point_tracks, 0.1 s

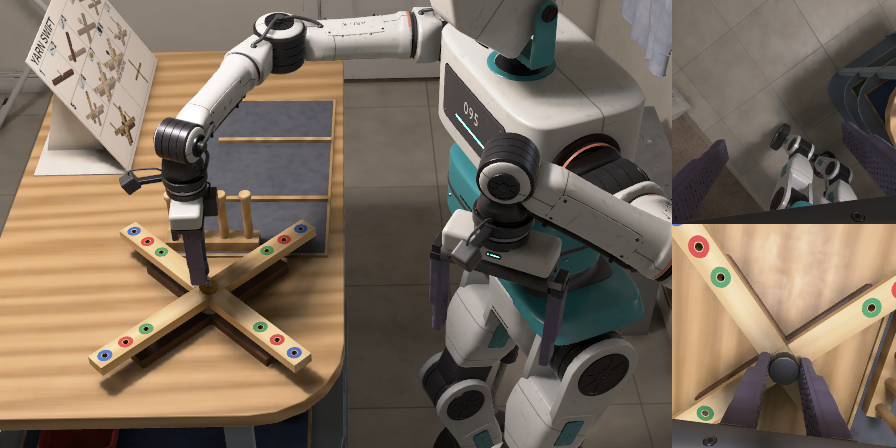R -225 74 1754, 3 76 65, -4 -65 76, 32. L 193 137 1323, 3 76 65, -89 -28 36, 128. Base. Camera 1287, -3 -76 -65
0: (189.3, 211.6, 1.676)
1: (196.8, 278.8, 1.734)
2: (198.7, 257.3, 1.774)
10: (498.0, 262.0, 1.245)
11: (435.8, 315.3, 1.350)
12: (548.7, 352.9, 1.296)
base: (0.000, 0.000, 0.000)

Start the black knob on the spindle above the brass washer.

0: (192.8, 211.2, 1.677)
1: (200.9, 271.7, 1.747)
2: (201.6, 263.4, 1.762)
